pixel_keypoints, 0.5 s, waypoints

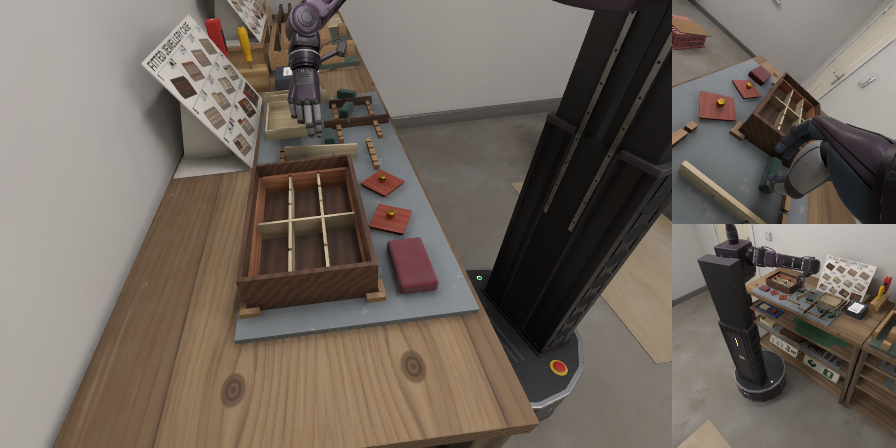R -43 -204 734, 7 77 63, -1 64 -77, 29, tips 12 18 104, 20 59 105, 5 60 105, -8 33 56, -18 33 50. Base. Camera 1319, -7 -73 -68

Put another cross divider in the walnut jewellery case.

R476287578483359570481374575t500500500i500501500m500500500r500500500l500500500
